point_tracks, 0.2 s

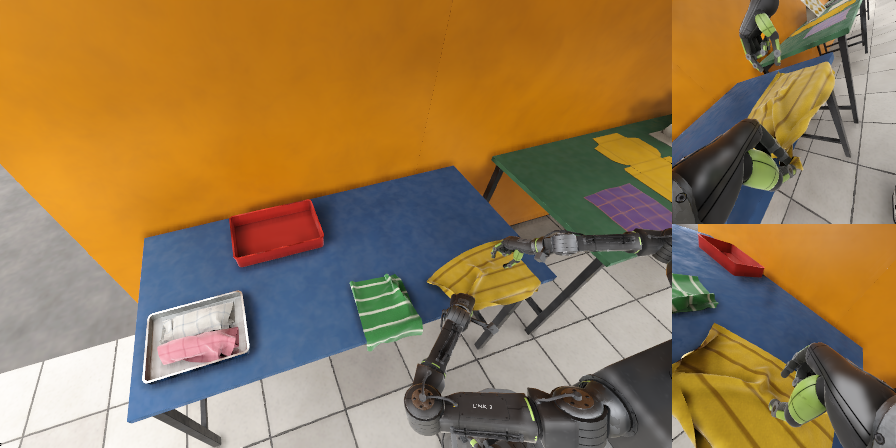R 615 136 1200, -21 69 69, -61 -65 46, 22, tips 15 21 124, 15 72 125, 6 43 74, -10 40 66, -21 39 59. L 469 326 1161, 22 60 77, -44 77 -47, 0, tips 17 -36 125, 17 -51 126, 7 -45 63, -10 -43 56, -22 -42 51. Base. Camera 1909, -2 -67 -74
0: (518.5, 238.4, 1.117)
1: (503.7, 263.2, 1.191)
2: (494.4, 255.5, 1.210)
3: (0.015, 0.021, 0.124)
4: (0.015, 0.072, 0.125)
5: (0.006, 0.043, 0.074)
6: (-0.010, 0.040, 0.066)
7: (-0.021, 0.039, 0.059)
10: (467.4, 299.3, 1.069)
11: (463.5, 315.5, 1.156)
12: (464.9, 310.6, 1.166)
13: (0.017, -0.036, 0.125)
14: (0.017, -0.051, 0.126)
15: (0.007, -0.045, 0.063)
16: (-0.010, -0.043, 0.056)
17: (-0.022, -0.042, 0.051)
base: (0.000, 0.000, 0.000)

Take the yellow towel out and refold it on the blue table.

0: (506.5, 238.3, 1.120)
1: (493.2, 263.5, 1.193)
2: (483.6, 256.3, 1.211)
10: (467.4, 299.3, 1.069)
11: (463.6, 315.6, 1.156)
12: (464.9, 310.6, 1.166)
13: (0.019, -0.066, 0.111)
14: (0.023, -0.022, 0.111)
17: (-0.021, -0.042, 0.051)
